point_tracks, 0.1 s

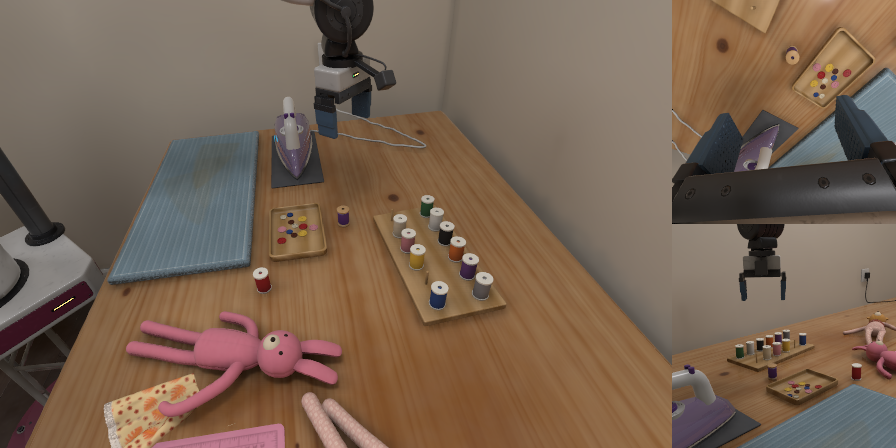R 17 -197 711, 6 78 63, -61 53 -59, 94. Camera 539, -6 -78 -63
0: (341.2, 51.1, 0.636)
1: (361.3, 108.2, 0.745)
2: (325.4, 130.1, 0.677)

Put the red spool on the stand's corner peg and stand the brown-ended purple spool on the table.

0: (339.2, 53.1, 0.634)
1: (359.8, 110.1, 0.743)
2: (323.2, 132.1, 0.676)
